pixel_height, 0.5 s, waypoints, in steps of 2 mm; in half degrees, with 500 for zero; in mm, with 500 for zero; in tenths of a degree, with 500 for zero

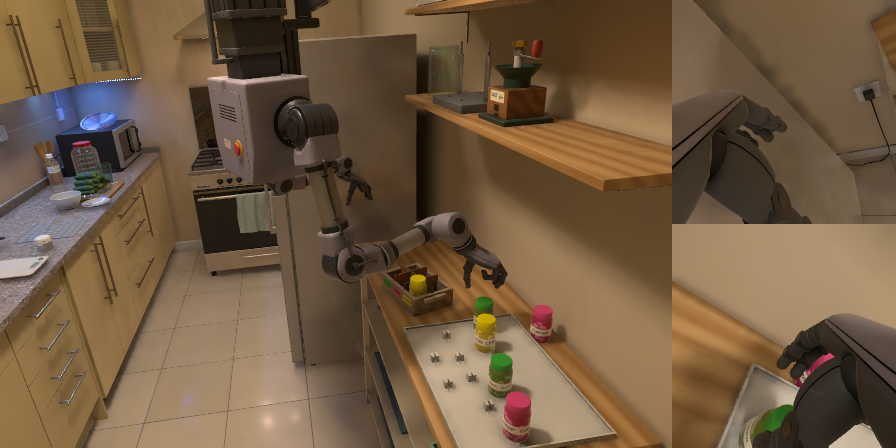R 382 701 1186, 0 100 2, 100 0 3, 65, tips 15 7 124, 24 87 126, 5 87 126, -11 40 66, -27 38 59. L 58 693 1946, 0 100 0, -85 0 -53, 96, tips 15 12 123, 26 -105 124, 5 -106 125, -16 -106 122, -40 -102 103. Base. Camera 1699, -2 38 92, 100 6 0

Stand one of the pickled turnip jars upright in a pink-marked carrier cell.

R510288499499569501501t500501500i500500500m500500500r500500499l500500500 L358199503 B500500500
